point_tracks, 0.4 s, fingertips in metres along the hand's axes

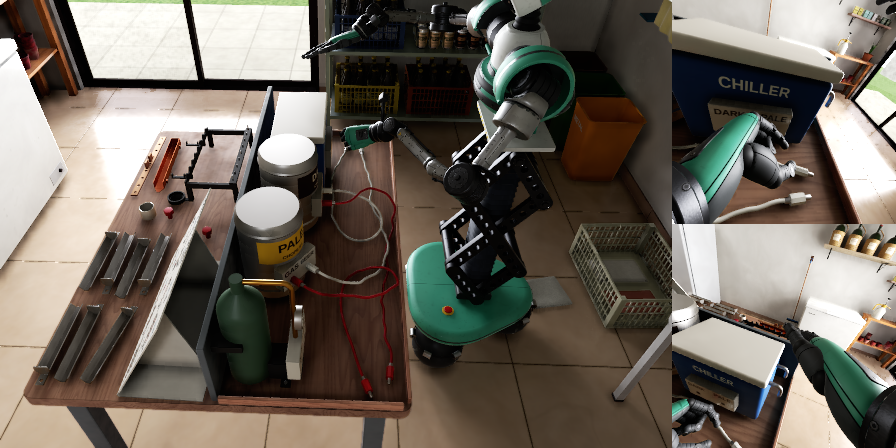R -6 -513 1723, -21 94 28, -97 -17 -15, 28, tips 56 104 74, 26 141 100, 4 153 102, -18 145 98, -40 122 85. L 50 -301 1772, -15 -4 99, 98 -14 14, 10, tips 15 -29 123, 16 -65 124, 6 -43 74, -10 -40 65, -22 -39 59. Base. Camera 1080, 0 -73 -68
0: (341.1, 30.5, 1.689)
1: (340.4, 69.8, 1.727)
2: (326.2, 66.6, 1.719)
3 thumb: (0.056, 0.104, 0.074)
4 index: (0.026, 0.141, 0.100)
5 middle: (0.004, 0.153, 0.102)
6 ring: (-0.018, 0.145, 0.098)
7 little: (-0.040, 0.122, 0.085)
10: (356.4, 129.8, 1.654)
11: (353.9, 134.1, 1.774)
12: (345.3, 135.1, 1.770)
13 thumb: (0.015, -0.029, 0.123)
14 index: (0.016, -0.065, 0.124)
15 middle: (0.006, -0.043, 0.074)
16 ring: (-0.010, -0.040, 0.065)
17 little: (-0.022, -0.039, 0.059)
base: (0.000, 0.000, 0.000)

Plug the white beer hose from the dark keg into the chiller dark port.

0: (341.1, 30.6, 1.689)
1: (340.4, 69.9, 1.727)
2: (326.2, 66.7, 1.719)
3 thumb: (0.055, 0.104, 0.075)
4 index: (0.027, 0.144, 0.097)
5 middle: (0.005, 0.153, 0.102)
6 ring: (-0.018, 0.144, 0.098)
7 little: (-0.040, 0.122, 0.086)
10: (349.7, 128.7, 1.684)
11: (352.9, 135.6, 1.804)
12: (342.5, 134.2, 1.803)
13 thumb: (0.015, -0.025, 0.124)
14 index: (0.015, -0.069, 0.125)
17 little: (-0.021, -0.039, 0.059)
